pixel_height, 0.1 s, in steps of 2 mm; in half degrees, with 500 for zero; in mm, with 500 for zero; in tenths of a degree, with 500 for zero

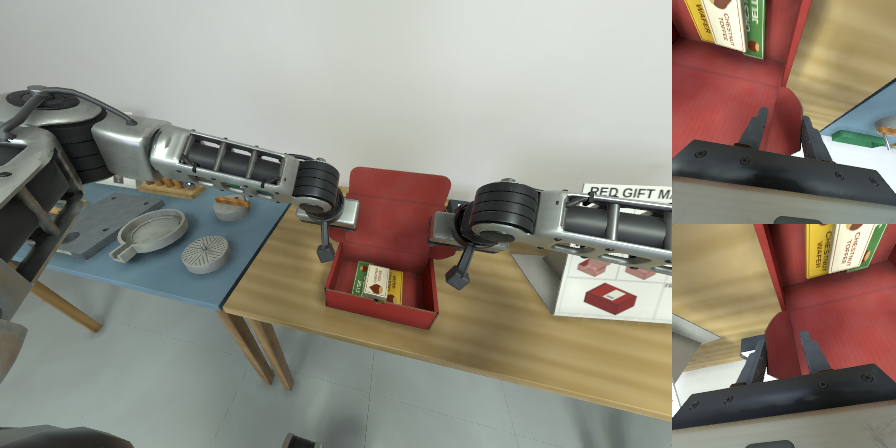R 233 335 335, 15 82 56, -97 0 25, 45. L -1 336 394, 14 82 56, -97 0 24, 44. Base. Camera 1261, 0 64 76, 100 0 0

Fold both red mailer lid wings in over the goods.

R439245462501499500485 L339229462501500500486 B500500500
